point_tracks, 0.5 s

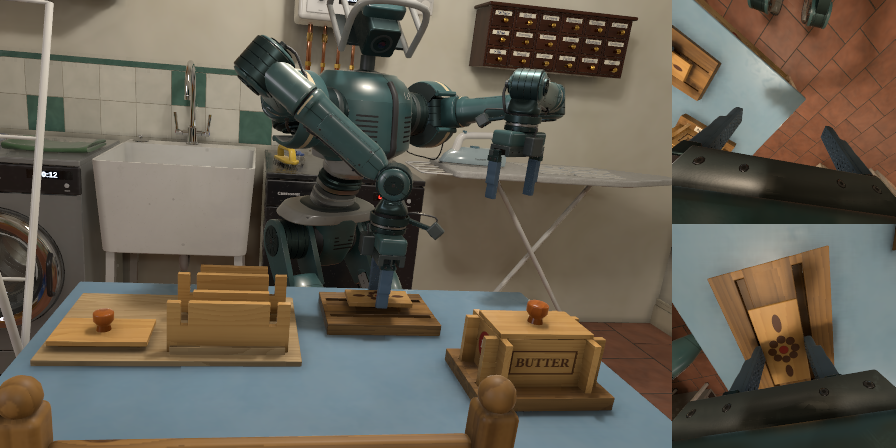R 76 127 987, -12 96 26, 14 28 -95, 54. L 355 -67 1103, -8 96 26, 82 -9 57, 110. Base. Camera 424, 8 -96 -26
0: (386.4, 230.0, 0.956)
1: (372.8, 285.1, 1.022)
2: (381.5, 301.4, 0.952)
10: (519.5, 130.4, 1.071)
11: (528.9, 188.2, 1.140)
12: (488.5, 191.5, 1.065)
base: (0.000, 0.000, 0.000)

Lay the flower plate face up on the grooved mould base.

0: (386.1, 236.0, 0.957)
1: (373.0, 291.7, 1.019)
2: (380.5, 306.1, 0.958)
10: (519.5, 130.4, 1.071)
11: (528.9, 188.2, 1.140)
12: (488.5, 191.5, 1.066)
